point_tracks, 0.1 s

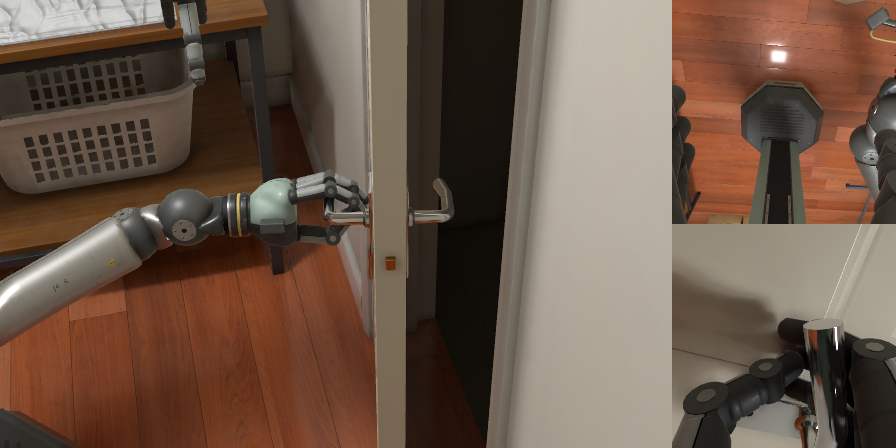R 31 -20 1516, 100 -4 1, -4 -93 -36, 0, tips 0 4 138, 23 5 143, 0 14 146, -23 4 143. L -200 -250 1547, 4 75 67, 21 65 -73, 126, tips 0 76 145, 23 -74 147, 0 -74 147, -23 -74 147. Camera 1974, -4 -75 -66
0: (269.1, 212.5, 1.515)
1: (357.9, 215.5, 1.520)
2: (357.4, 201.6, 1.513)
3: (0.000, 0.004, 0.138)
4: (0.023, 0.005, 0.143)
5: (0.000, 0.014, 0.146)
6: (-0.023, 0.004, 0.143)
10: (179.1, -35.8, 1.468)
11: (196.7, 71.2, 1.494)
12: (184.3, 15.4, 1.601)
13: (0.000, 0.076, 0.145)
14: (0.023, -0.074, 0.147)
15: (0.000, -0.074, 0.147)
16: (-0.023, -0.074, 0.147)

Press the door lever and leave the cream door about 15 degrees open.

0: (255.4, 203.6, 1.517)
1: (344.1, 208.2, 1.520)
2: (343.9, 195.3, 1.510)
3: (0.000, -0.005, 0.142)
4: (0.023, 0.011, 0.146)
5: (0.000, 0.013, 0.146)
6: (-0.023, 0.011, 0.146)
10: (179.4, -35.6, 1.467)
11: (197.1, 71.4, 1.494)
12: (184.7, 15.6, 1.601)
